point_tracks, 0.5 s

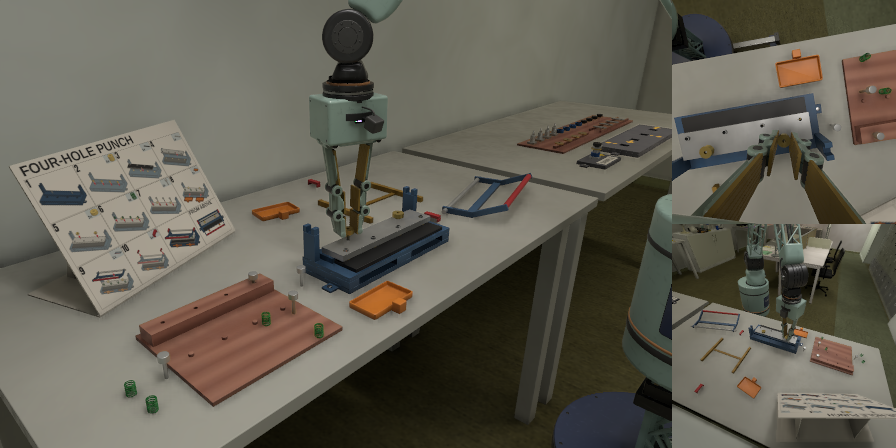R 23 -4 1019, 1 92 38, -89 18 -43, 22. Base. Camera 486, 0 -92 -39
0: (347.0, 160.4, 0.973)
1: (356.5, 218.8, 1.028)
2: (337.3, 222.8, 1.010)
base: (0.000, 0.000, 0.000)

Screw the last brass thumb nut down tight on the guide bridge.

0: (347.3, 165.1, 0.976)
1: (357.0, 224.4, 1.026)
2: (337.1, 225.7, 1.020)
